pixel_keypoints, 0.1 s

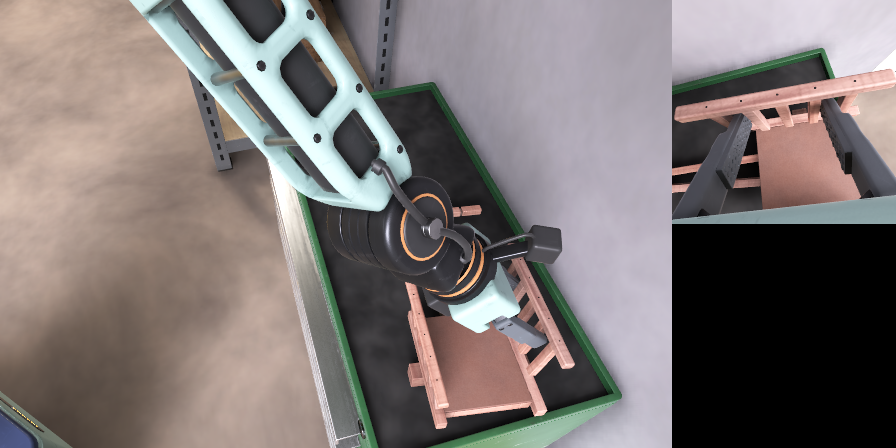R 201 94 519, 69 41 59, 13 73 -67, 58. Camera 584, -1 -59 -81

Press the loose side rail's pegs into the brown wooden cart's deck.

R637591499683609492708691503
